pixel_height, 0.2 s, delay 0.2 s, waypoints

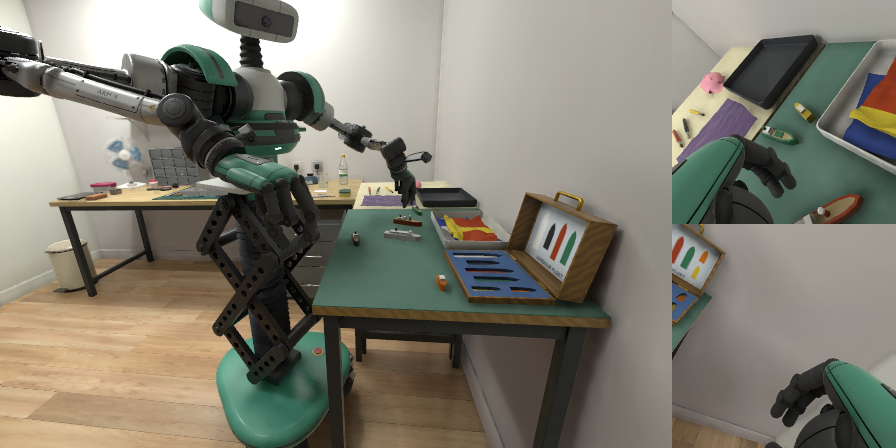R -66 147 401, 23 97 -10, 90 -25 -37, 21, tips 14 29 124, 24 65 125, 7 65 126, -10 40 66, -21 39 60. L 244 264 1047, 0 100 0, -53 0 -85, 32, tips 15 -23 125, 24 -70 126, 7 -70 125, -10 -40 66, -21 -39 59. Base. Camera 347, -1 30 95, 100 4 0

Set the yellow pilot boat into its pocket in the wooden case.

R293237200500500500501t500500500i500500500m500501499r500500500l501500500 L406201086500500501501t500501500i500499500m500500500r500499499l499500500 B500500500
